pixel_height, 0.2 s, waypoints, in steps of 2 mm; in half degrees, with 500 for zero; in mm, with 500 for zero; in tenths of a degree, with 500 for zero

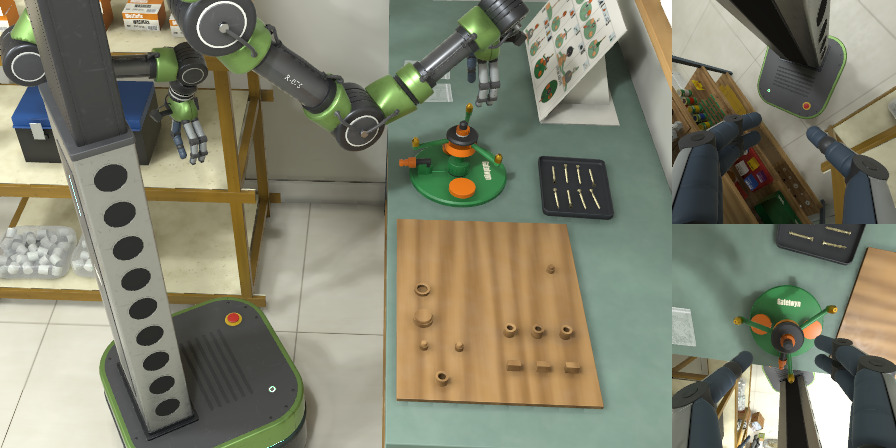R 291 1038 1495, 0 100 0, 20 0 -98, 67, tips 0 -43 145, 12 41 147, -12 42 147. L -359 1291 1591, 10 92 -39, -63 36 69, 49, tips 0 34 146, 12 -32 146, -12 -33 147. Base. Camera 2118, -1 69 72, 100 1 0

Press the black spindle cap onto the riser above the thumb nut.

R480082546499500500504t500498500i500503499m500502500 L189154414500501499501t500500500i500500500m500499500 B500500500
